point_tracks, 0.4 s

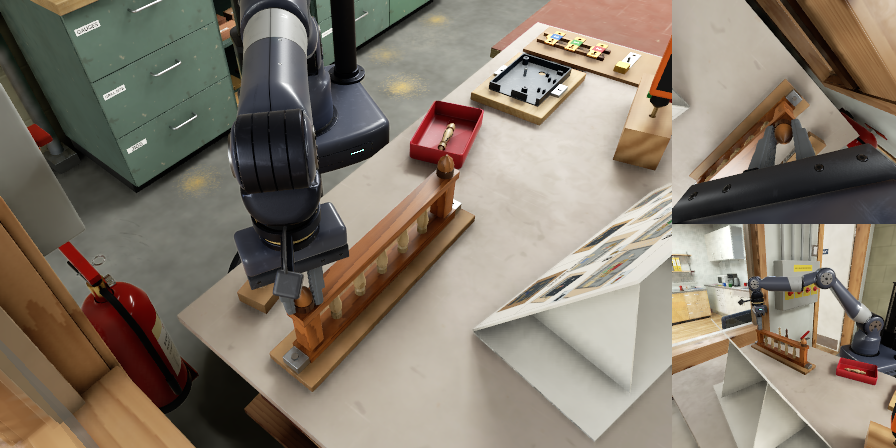R -40 88 643, 7 68 73, -93 31 -20, 24. Camera 1561, -7 -69 -72
0: (288.3, 228.6, 0.556)
1: (318.7, 290.3, 0.648)
2: (283.9, 302.6, 0.639)

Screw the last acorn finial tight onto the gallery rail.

0: (289.4, 228.7, 0.556)
1: (323.1, 290.0, 0.648)
2: (280.0, 304.2, 0.637)
